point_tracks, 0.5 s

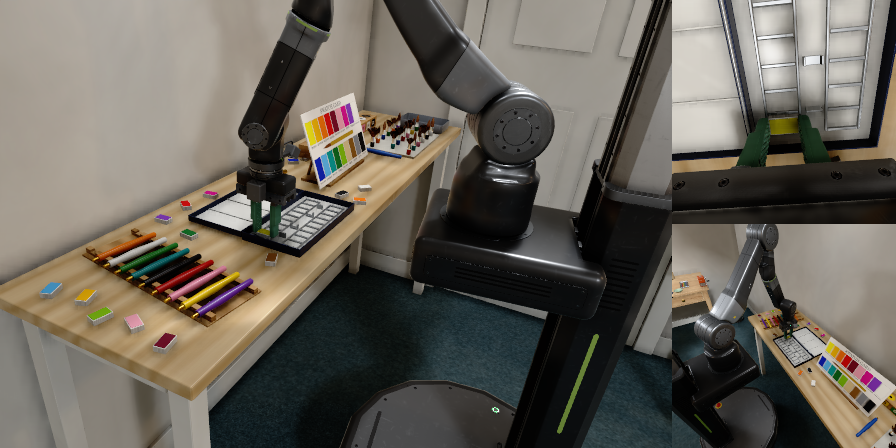R -145 8 1014, -7 89 45, 90 26 -36, 31. Base. Camera 497, 7 -89 -45
0: (265.2, 172.4, 0.960)
1: (254.3, 223.9, 1.023)
2: (275.1, 230.3, 1.005)
base: (0.000, 0.000, 0.000)

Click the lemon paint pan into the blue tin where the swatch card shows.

0: (265.0, 170.8, 0.959)
1: (260.6, 224.3, 1.017)
2: (268.8, 226.8, 1.009)
